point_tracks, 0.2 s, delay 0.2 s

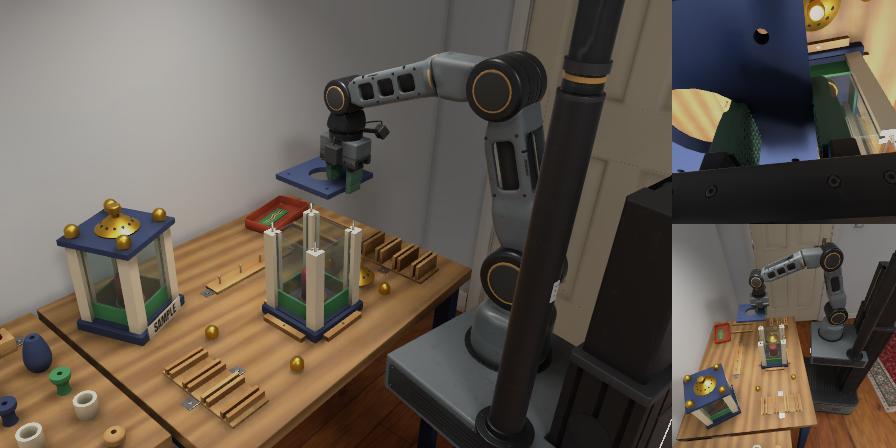R 17 -88 1223, -3 88 48, 76 33 -56, 39. Base. Camera 1516, 2 -88 -48
0: (345.1, 127.2, 1.166)
1: (332.3, 177.5, 1.239)
2: (353.8, 185.6, 1.206)
base: (0.000, 0.000, 0.000)

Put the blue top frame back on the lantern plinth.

0: (341.6, 123.3, 1.070)
1: (329.8, 179.0, 1.140)
2: (349.1, 186.3, 1.112)
